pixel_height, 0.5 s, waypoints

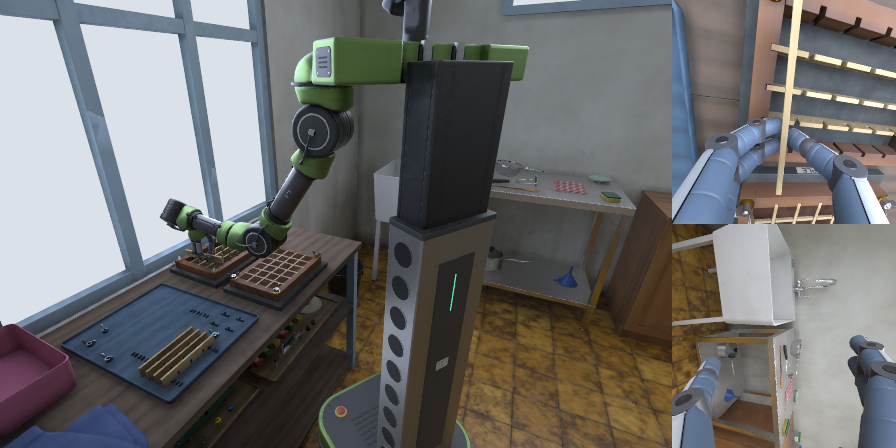R 510 415 1558, 29 28 92, 8 -96 26, 126, tips 0 -75 146, 12 74 147, -12 74 147. L -490 624 1137, 5 99 14, 38 -15 91, 1, tips 0 10 145, 12 -9 147, -12 -8 147. Base. Camera 721, 0 40 92, 100 1 0

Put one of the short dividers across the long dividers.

R445169306i500500500m500500500 L208254081500512501499t500491496i500510496m500509496 B500500500
